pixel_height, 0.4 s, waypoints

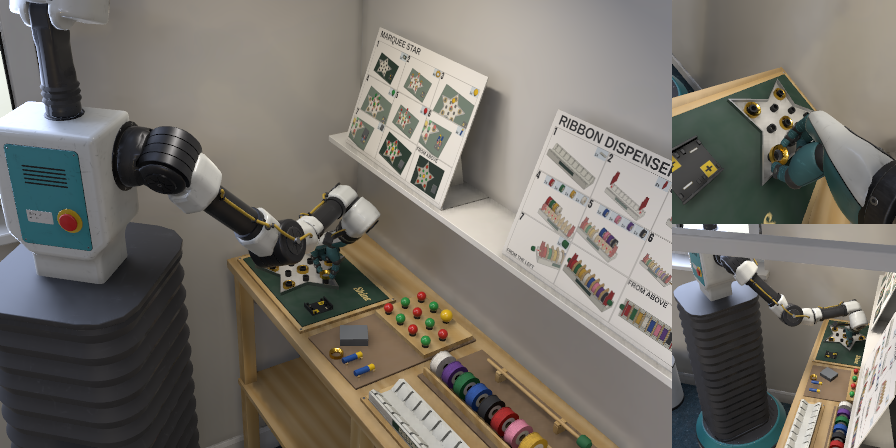R -10 1114 1722, 1 100 0, -75 1 66, 16, tips 15 26 124, 15 68 125, 6 45 62, -10 42 56, -22 42 51. Base. Camera 1160, 1 49 87, 100 -1 0

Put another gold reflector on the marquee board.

R324274035500501500485t501509498i502491498m500499501r500500501l501499501 B500500500
